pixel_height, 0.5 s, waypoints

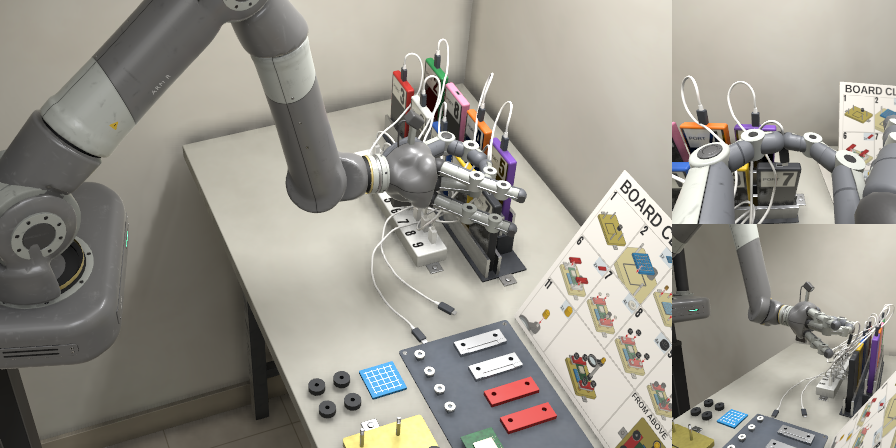R 243 1035 1291, 95 11 29, 29 -3 -96, 0, tips 0 -12 157, 30 124 157, 0 7 160, -30 127 155. Base. Camera 1251, 0 67 74, 100 -1 0

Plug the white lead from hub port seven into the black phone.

R492163208509509497500t500518487i500500501m500470475r500500500 B500500500
